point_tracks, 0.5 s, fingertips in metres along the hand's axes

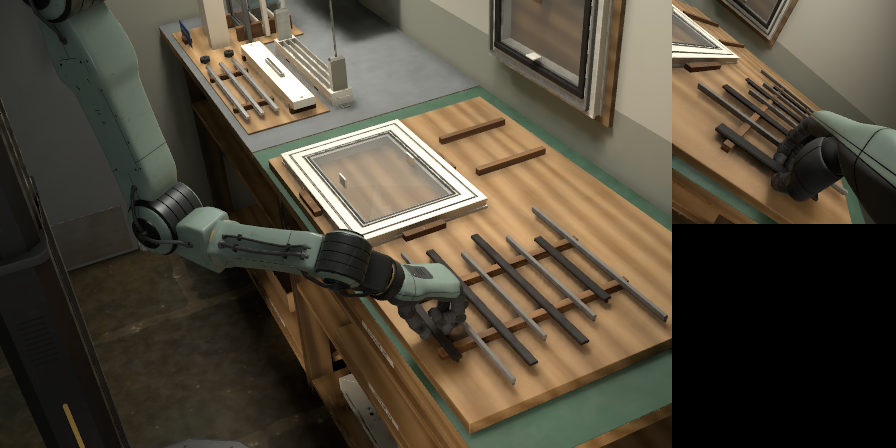R 162 168 1359, 21 77 60, 89 -41 20, 13, tips 19 39 149, 31 71 150, 8 71 150, -14 48 80. Base. Camera 979, -10 -81 -57
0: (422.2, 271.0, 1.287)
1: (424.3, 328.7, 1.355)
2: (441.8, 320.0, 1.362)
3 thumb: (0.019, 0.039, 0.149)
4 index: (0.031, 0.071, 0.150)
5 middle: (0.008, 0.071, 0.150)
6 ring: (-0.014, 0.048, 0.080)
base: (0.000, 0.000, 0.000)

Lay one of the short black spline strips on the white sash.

0: (421.9, 266.6, 1.282)
1: (427.6, 323.0, 1.352)
2: (438.1, 317.7, 1.356)
3 thumb: (0.020, 0.052, 0.145)
4 index: (0.030, 0.066, 0.148)
5 middle: (0.007, 0.066, 0.147)
6 ring: (-0.014, 0.048, 0.074)
